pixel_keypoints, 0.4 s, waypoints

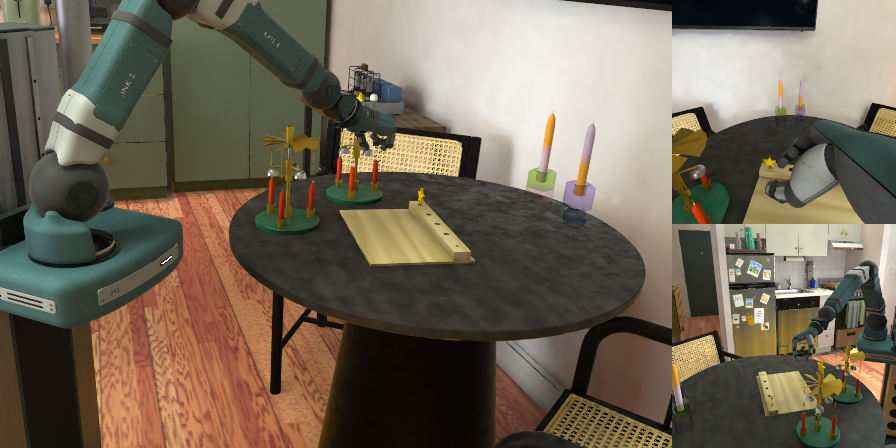R 86 -171 1462, 0 47 88, 100 1 -1, 11, tips 15 28 125, 15 66 126, 7 43 73. Base. Camera 1296, 5 -93 -36

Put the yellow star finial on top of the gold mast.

R592390568579434563593435562t500500500i500500500m499501502 B500500500
